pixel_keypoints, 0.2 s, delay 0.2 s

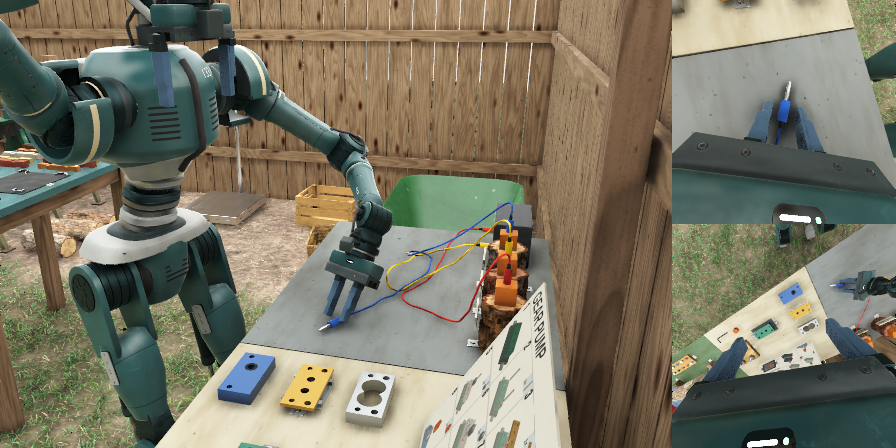R -199 -191 884, 1 94 35, 56 -29 78, 110. L 2 182 1240, -37 92 -11, -75 -22 63, 32. Base. Camera 626, -1 -94 -35

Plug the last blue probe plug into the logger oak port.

R355172500 L522557504497636496504640512 B500500500
